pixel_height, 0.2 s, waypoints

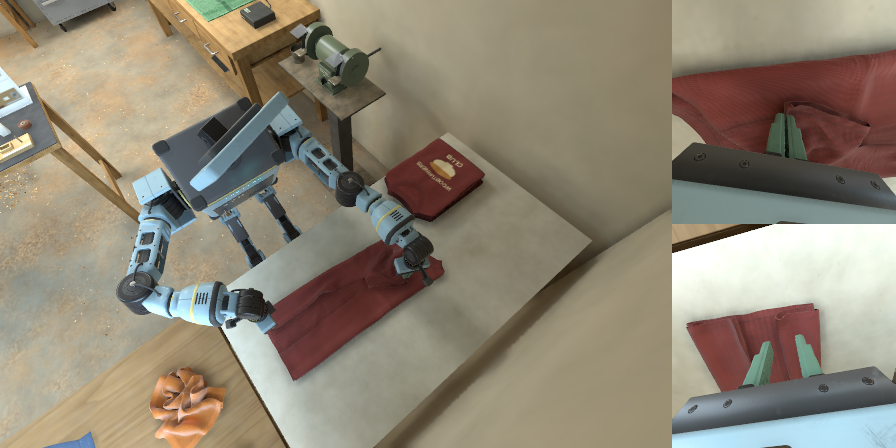R -308 1112 244, 0 100 0, -62 0 78, 32. L 173 1176 418, -7 100 -3, -97 -8 -23, 2. Base. Camera 1215, -6 88 48, 100 7 0

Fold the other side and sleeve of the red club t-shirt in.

R267320103 L406274040498503498498
